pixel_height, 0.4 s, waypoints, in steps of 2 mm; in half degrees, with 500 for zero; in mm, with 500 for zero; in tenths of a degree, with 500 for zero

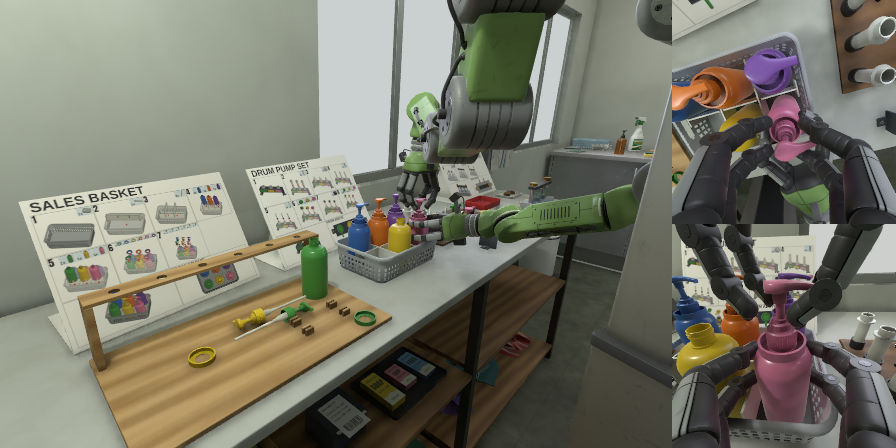R 237 337 1001, -73 24 64, 66 0 75, 45, tips 18 -32 145, 18 30 145, -18 33 145, -18 -36 146. L 231 268 1006, -1 100 0, 90 1 44, 27, tips 19 22 146, 18 -20 147, -18 -20 146, -18 20 147. Base. Camera 1276, 0 31 95, 100 0 0

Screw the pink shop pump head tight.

R417226469500500500485t499523493i501468488m501462486r501541484 L417190522500499500499t500499500i500499500m500500500r500501500 B500500500
